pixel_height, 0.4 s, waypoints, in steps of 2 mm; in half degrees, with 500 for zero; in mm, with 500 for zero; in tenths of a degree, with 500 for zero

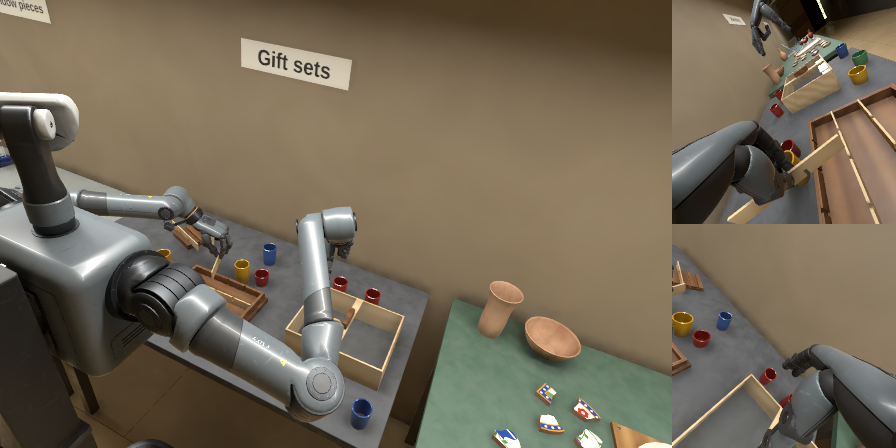R 66 647 827, -1 100 -1, 20 1 98, 96, tips 17 -13 122, 29 106 123, 6 107 125, -13 41 67. L -295 793 1007, 14 99 1, -99 14 2, 0, tips 16 -39 123, 24 -53 125, 6 -53 124, -13 -42 57. Base. Camera 1737, 6 53 85, 99 -12 0

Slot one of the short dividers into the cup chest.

R331262545t500500500i500500500m500500500r500500501 L220274472499533499500t505468483i498519491m500516491r500501501 B500500500
